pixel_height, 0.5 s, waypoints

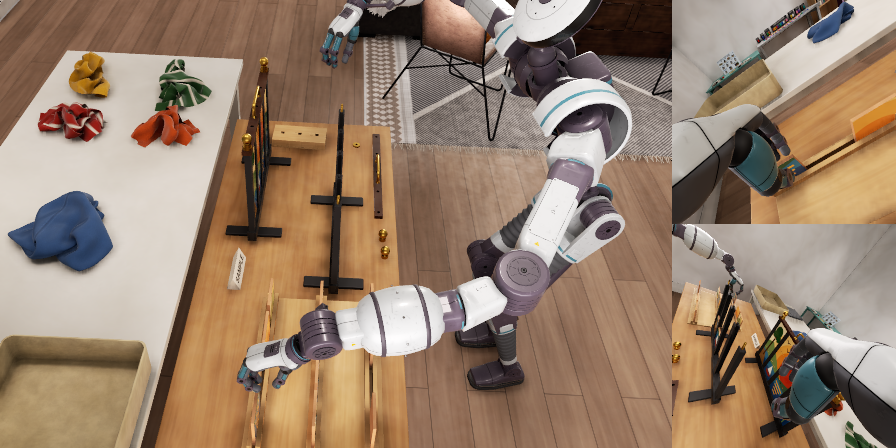R 51 1017 1893, -11 99 -13, -65 -17 -74, 41, tips 21 27 153, 30 88 155, 6 88 154. L -108 1307 878, -3 100 1, 100 3 -4, 24, tips 21 -36 153, 30 -80 155, 6 -80 154. Base. Camera 1453, 3 67 74, 100 -4 0

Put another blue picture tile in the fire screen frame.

R338059436500500500501t500500500i500500500m500500501 L253394140499500500501t500500500i500500500m500501500 B500500500
